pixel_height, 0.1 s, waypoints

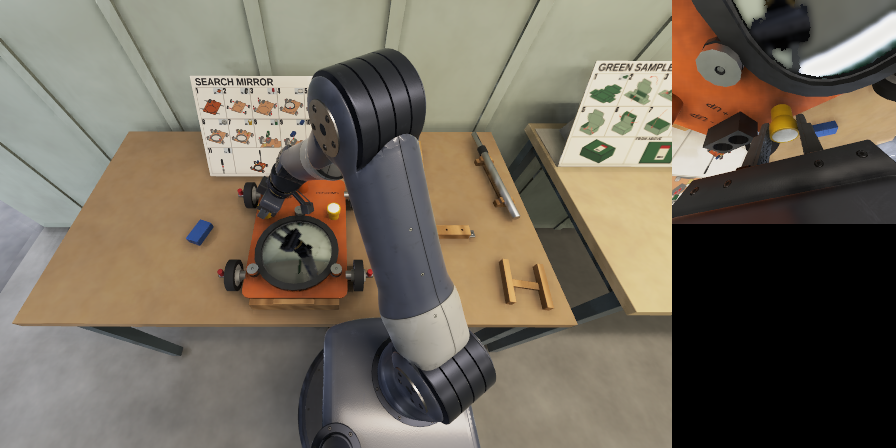R -195 628 459, -48 87 12, -25 0 -97, 36. Base. Head 0 57. Camera 716, 0 84 54, 100 0 0

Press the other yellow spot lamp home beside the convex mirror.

R264207089501501500485 B500499500 E497498
